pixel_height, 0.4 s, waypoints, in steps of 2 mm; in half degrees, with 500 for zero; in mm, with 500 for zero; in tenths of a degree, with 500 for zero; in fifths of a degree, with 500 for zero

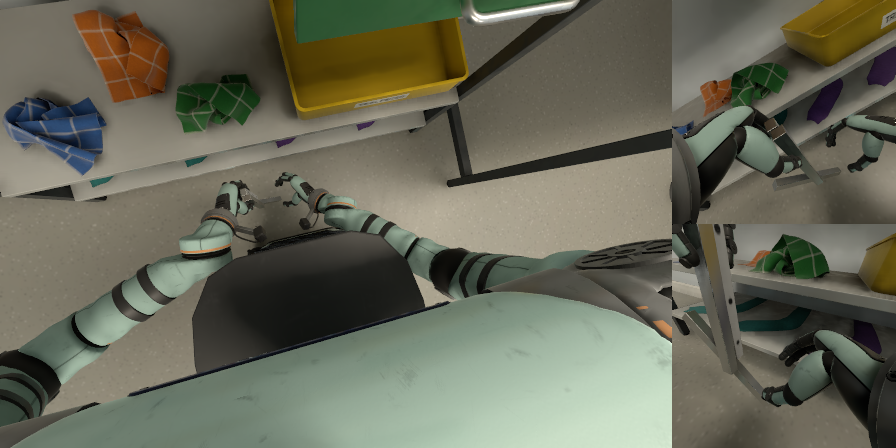R -50 758 58, -61 76 -20, -31 0 95, 44, tips 12 11 104, 18 67 105, 3 68 105. L -120 637 39, 32 95 3, 31 -7 -95, 14, tips 12 -22 104, 12 -58 105, 5 -38 52. Base. Head -15 62. Camera 1005, 13 99 -4, 99 -13 0

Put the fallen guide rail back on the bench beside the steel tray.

R278195111496500511496t501504500i500497500m500499500 L247196185500500500486t505468486i506532485m500500501 B500500500
